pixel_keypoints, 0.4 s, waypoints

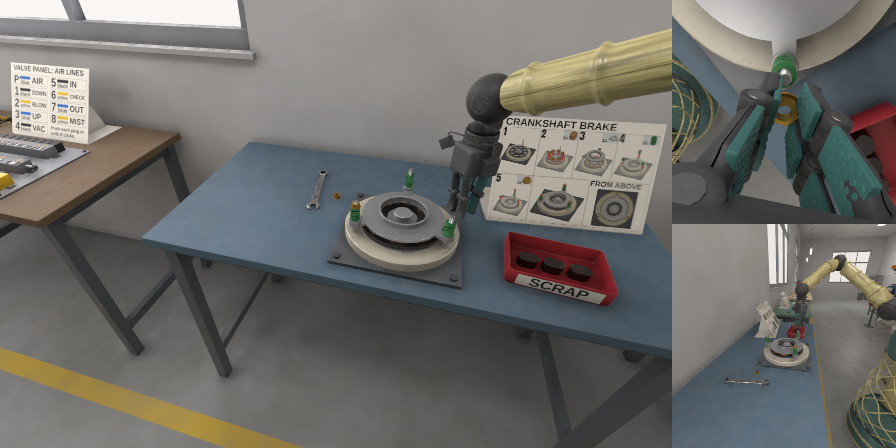R 283 -45 741, 1 78 62, 91 -26 32, 15. Base. Camera 609, 0 -78 -62

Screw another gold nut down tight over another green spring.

R630405530614476530620474524 B500500500
